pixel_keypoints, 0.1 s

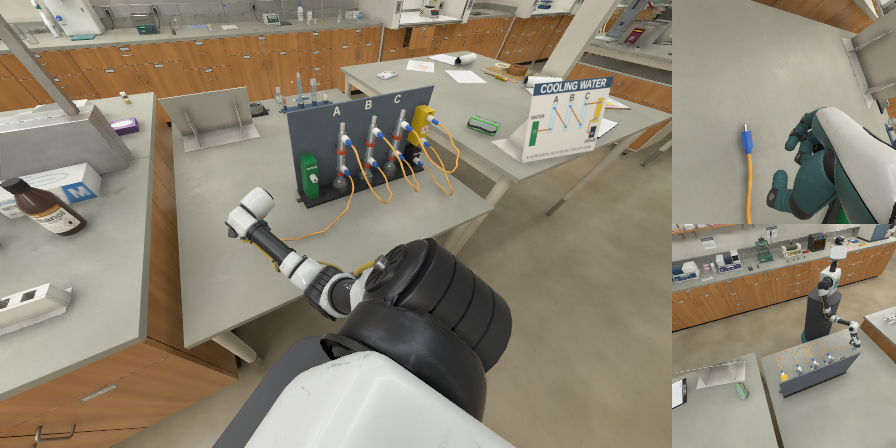R -271 11 820, 18 52 84, -80 -42 43, 14, tips 17 26 107, 17 68 108, 6 44 74, -10 40 66, -21 39 59. Base. Head -55 49. Camera 709, 2 -65 -76

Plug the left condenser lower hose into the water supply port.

R412474505428508501423501502t500500500i500500500m500500500r500500500l500500501 B500500500 E501500
